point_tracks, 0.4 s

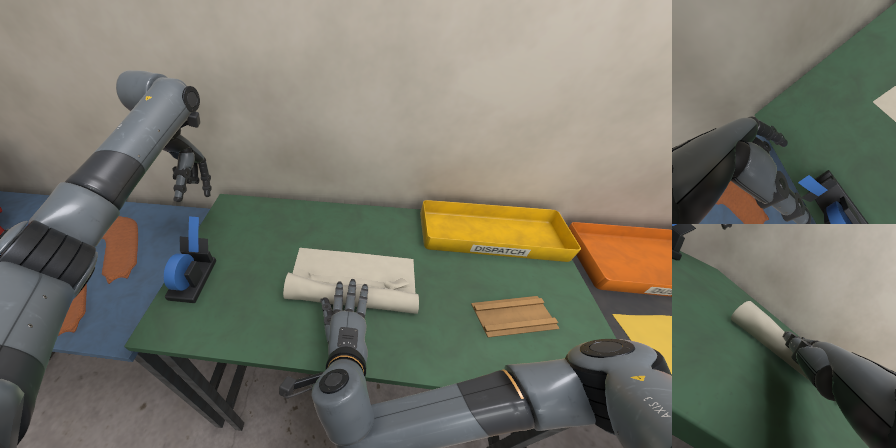R 14 235 638, 5 42 90, 12 -90 42, 30, tips 59 103 74, 34 144 95, 6 154 100, -22 145 96. L -334 -73 693, -5 98 21, -9 21 -97, 59, tips 17 5 124, 28 -96 126, 6 -44 75, -13 -40 66. Base. Camera 607, 0 -71 -70
0: (339.6, 326.8, 0.530)
1: (340.2, 345.5, 0.628)
2: (342.8, 320.9, 0.649)
3: (0.059, 0.103, 0.074)
4: (0.034, 0.144, 0.095)
5: (0.006, 0.154, 0.100)
6: (-0.022, 0.145, 0.096)
10: (188.0, 137.9, 0.668)
11: (180.7, 193.4, 0.655)
12: (199.8, 189.9, 0.732)
13: (0.017, 0.005, 0.124)
14: (0.028, -0.096, 0.126)
15: (0.006, -0.044, 0.075)
16: (-0.013, -0.040, 0.066)
base: (0.000, 0.000, 0.000)

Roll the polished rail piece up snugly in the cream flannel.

0: (340.1, 328.5, 0.534)
1: (340.7, 346.7, 0.632)
2: (343.1, 324.1, 0.652)
3: (0.059, 0.102, 0.074)
4: (0.033, 0.141, 0.099)
5: (0.006, 0.154, 0.099)
6: (-0.022, 0.144, 0.098)
10: (188.1, 138.1, 0.669)
11: (181.1, 193.5, 0.656)
12: (199.6, 190.1, 0.731)
13: (0.016, 0.003, 0.124)
